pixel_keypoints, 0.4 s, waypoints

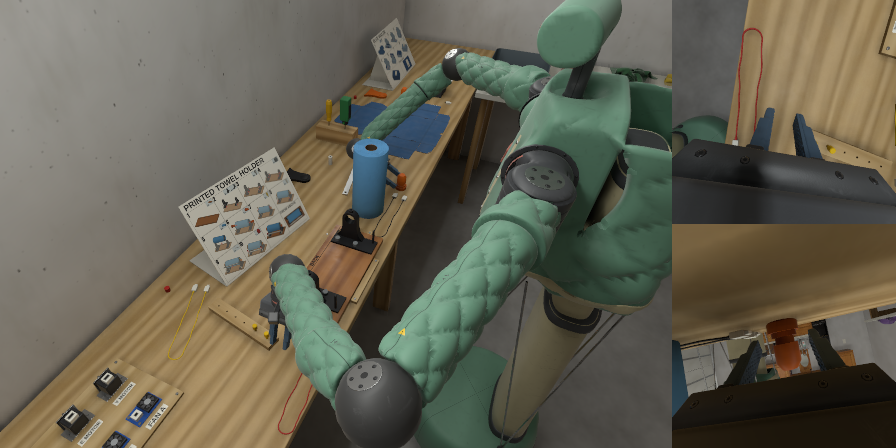R 250 -180 1795, 79 61 3, 45 -60 66, 66. L -145 304 1124, -14 91 40, -90 -28 32, 28. Base. Camera 1098, -1 -75 -67

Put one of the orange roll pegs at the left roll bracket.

R541414501560449502568432502 L447616500435668500451679500 B500500500
